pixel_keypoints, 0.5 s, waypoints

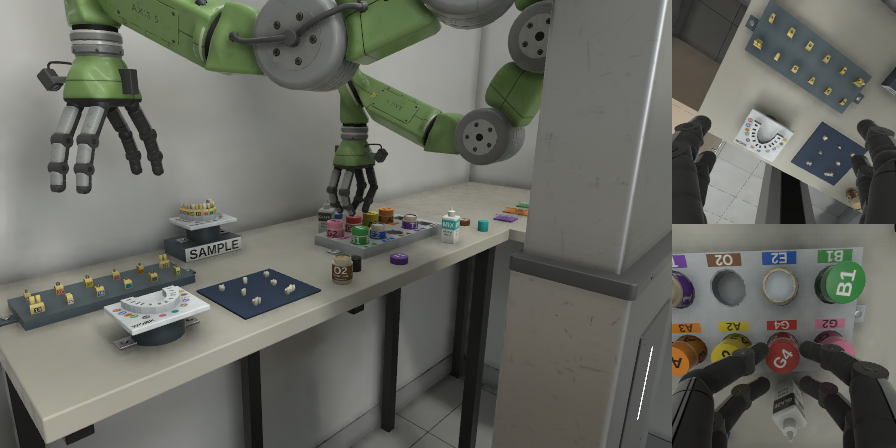R 38 -38 1034, -1 97 26, -71 17 -68, 26, tips 18 -21 147, 18 22 147, -18 22 147, -18 -22 147. L -303 -69 626, 0 97 25, 23 -25 94, 126, tips 18 74 147, 18 -74 147, -18 -74 147, -18 74 147. Base. Camera 304, 1 -97 -26

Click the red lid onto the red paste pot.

R512395512516473506507476518t500507499i500491499m500491499r500508499 L267286501 B500500500
